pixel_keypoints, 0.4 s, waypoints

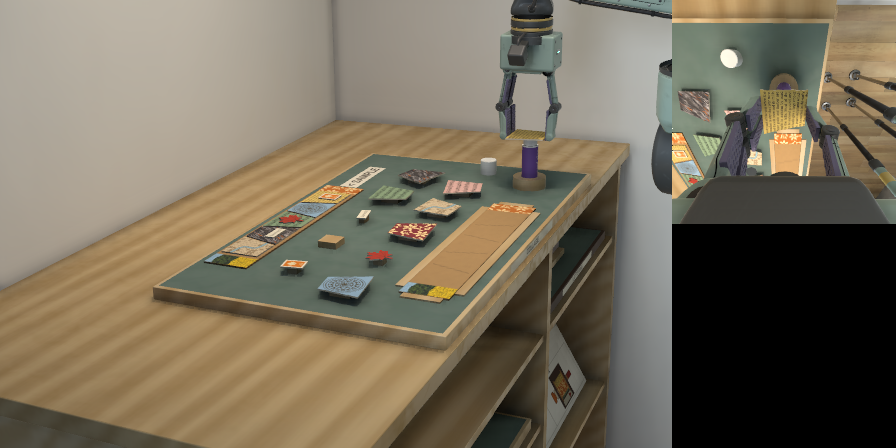R 302 -151 1653, 3 94 33, 90 12 -43, 55. Camera 527, -4 -94 -33

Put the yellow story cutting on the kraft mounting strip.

R689225482667339481708343483
